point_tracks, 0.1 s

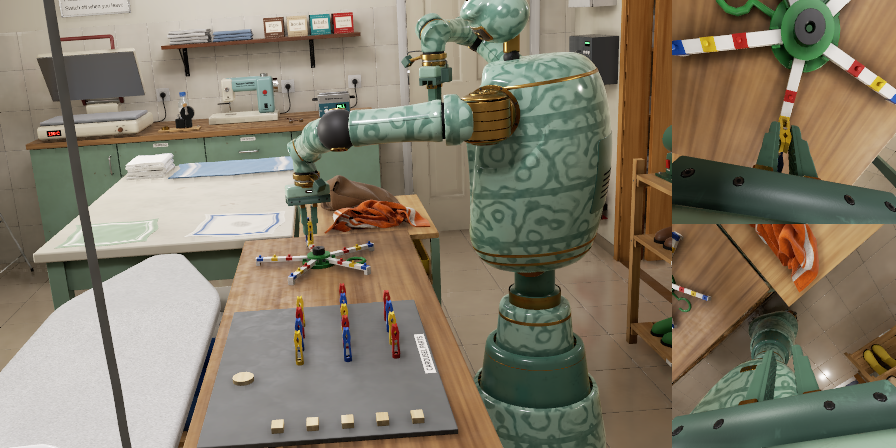R 267 -304 2046, 7 96 27, 44 -27 86, 21. L -68 14 1989, 6 96 26, -98 11 -18, 12. Base. Camera 598, -7 -96 -27
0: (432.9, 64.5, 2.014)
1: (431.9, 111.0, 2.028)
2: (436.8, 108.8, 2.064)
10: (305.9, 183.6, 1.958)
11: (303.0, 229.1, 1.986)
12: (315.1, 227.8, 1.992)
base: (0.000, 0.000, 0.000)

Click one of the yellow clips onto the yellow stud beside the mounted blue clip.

0: (433.0, 64.6, 2.014)
1: (431.9, 111.0, 2.028)
2: (436.9, 108.9, 2.064)
10: (306.2, 184.5, 1.958)
11: (305.5, 229.8, 1.986)
12: (313.1, 229.0, 1.990)
